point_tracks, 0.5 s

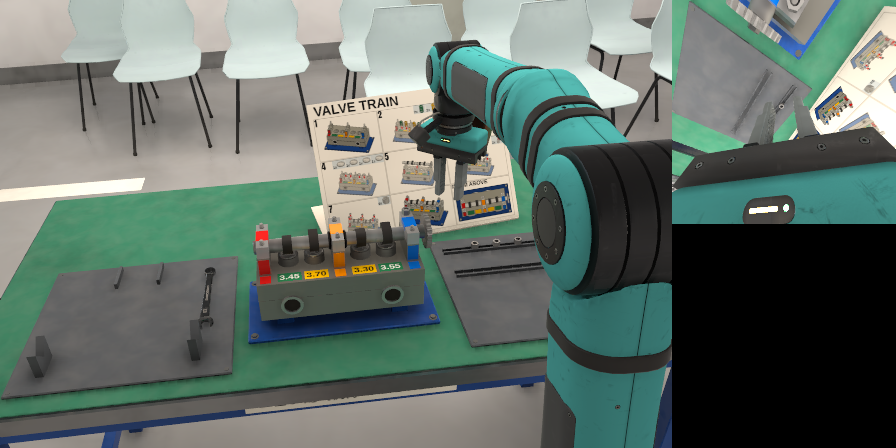R 204 -61 1113, 5 85 52, -80 -28 53, 27. Camera 1500, -5 -85 -53
0: (451.7, 126.9, 1.050)
1: (460.0, 192.2, 1.100)
2: (436.7, 185.7, 1.125)

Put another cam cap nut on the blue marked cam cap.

0: (469.6, 137.8, 1.089)
1: (475.5, 193.4, 1.161)
2: (455.4, 200.4, 1.143)
